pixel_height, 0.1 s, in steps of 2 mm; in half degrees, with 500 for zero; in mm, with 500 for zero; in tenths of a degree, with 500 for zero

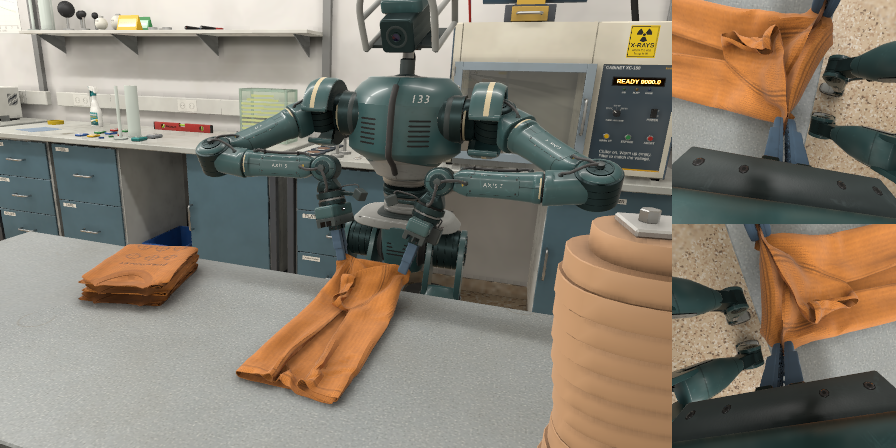R 24 423 1124, 20 95 -25, -42 -14 -89, 4. L 163 425 1055, -32 95 -3, 36 15 92, 5. Base. Camera 1302, 1 29 96, 100 -2 0

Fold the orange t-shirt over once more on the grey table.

R341246449501500499496 L404259448502500500499 B500500500
